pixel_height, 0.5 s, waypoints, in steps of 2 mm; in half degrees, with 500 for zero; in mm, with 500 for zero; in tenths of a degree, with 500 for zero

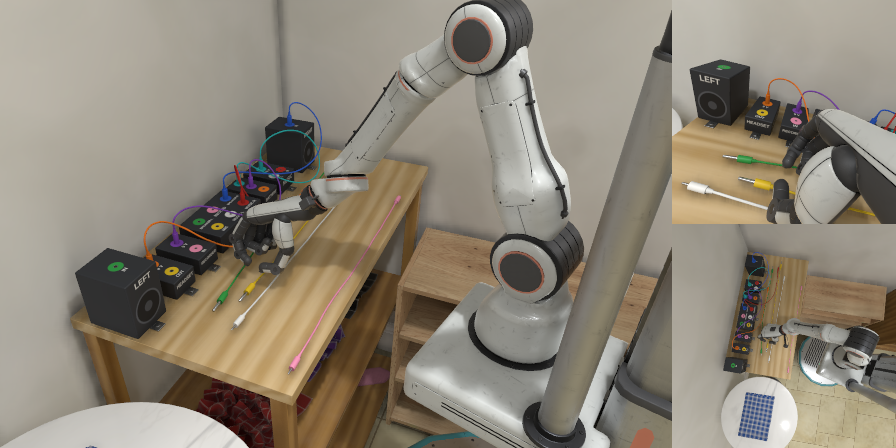R -172 739 947, -28 91 -31, -87 -10 49, 8, tips 25 45 155, 25 88 157, 9 62 105, -14 57 94, -30 56 84. Base. Camera 1620, 0 55 84, 100 -1 0

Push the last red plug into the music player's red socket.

R256273435493515494501t500499500i501500500m500500500r500500500l500500500 B500500500
